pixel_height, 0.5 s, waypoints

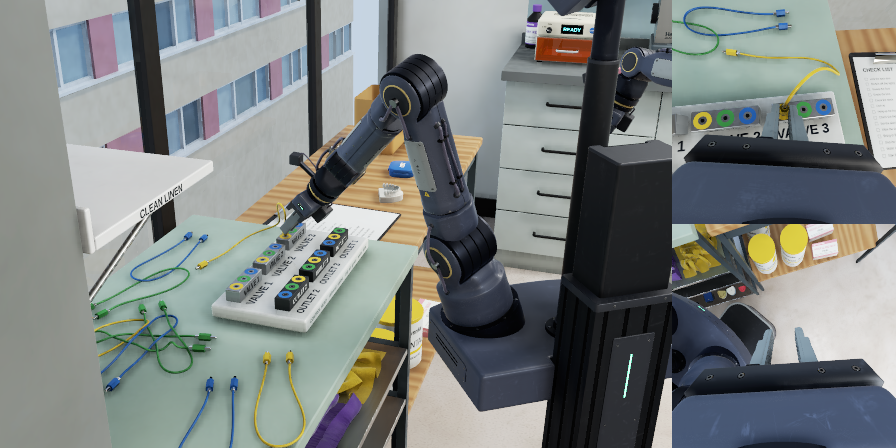R 587 576 1739, -32 93 19, 50 0 87, 30. L -109 702 1597, -57 76 33, 50 0 86, 12. Base. Camera 788, 0 40 92, 100 1 0

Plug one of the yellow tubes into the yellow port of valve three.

R590149212500500500500 L289232069498500497488 B500500500
